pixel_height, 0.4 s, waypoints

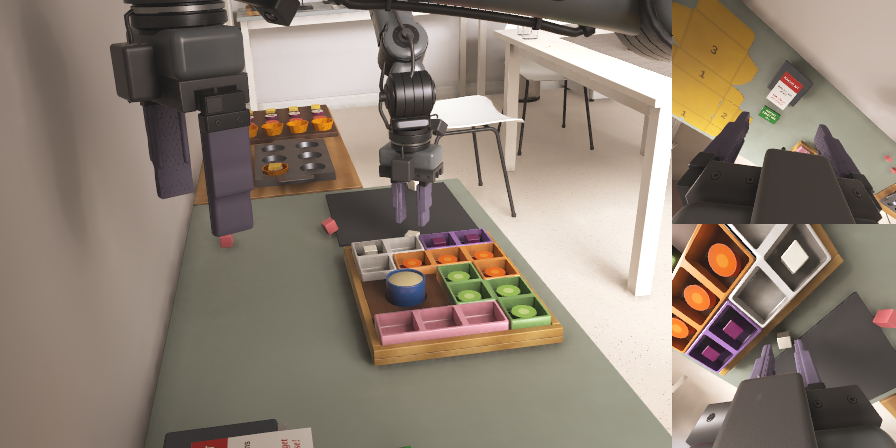R 99 462 1040, 0 100 0, -89 0 46, 31. L -113 180 463, -3 100 -6, -57 3 82, 94. Base. Camera 517, -3 41 91, 100 7 0

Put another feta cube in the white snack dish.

R412231024500502500498 L200196337 B501500500
